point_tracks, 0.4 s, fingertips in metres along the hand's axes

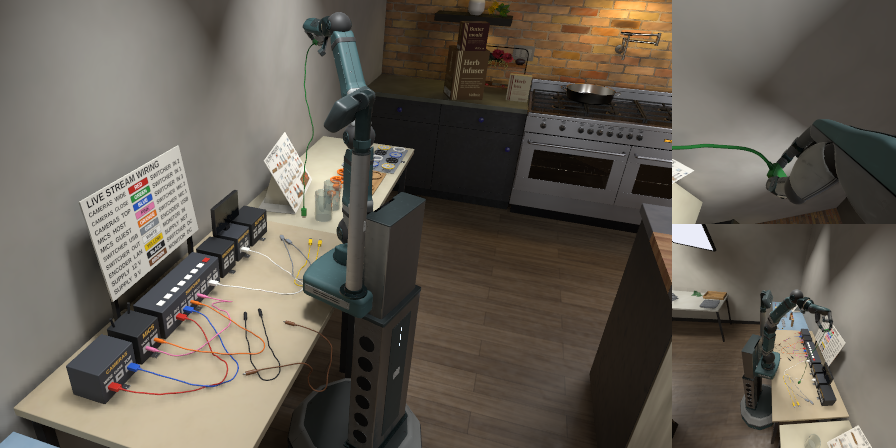R -72 -654 1935, 7 16 98, -76 -63 16, 8, tips 16 31 124, 16 61 125, 7 45 62. Base. Camera 2043, 3 -88 -48
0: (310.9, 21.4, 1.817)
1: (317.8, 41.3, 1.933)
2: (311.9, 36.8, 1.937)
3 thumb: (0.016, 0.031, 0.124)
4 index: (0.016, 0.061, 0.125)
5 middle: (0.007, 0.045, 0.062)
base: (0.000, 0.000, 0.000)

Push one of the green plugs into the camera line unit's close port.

0: (311.2, 21.3, 1.816)
1: (317.2, 40.6, 1.932)
2: (313.0, 37.4, 1.936)
3 thumb: (0.017, 0.043, 0.121)
4 index: (0.017, 0.050, 0.122)
base: (0.017, 0.000, 0.042)
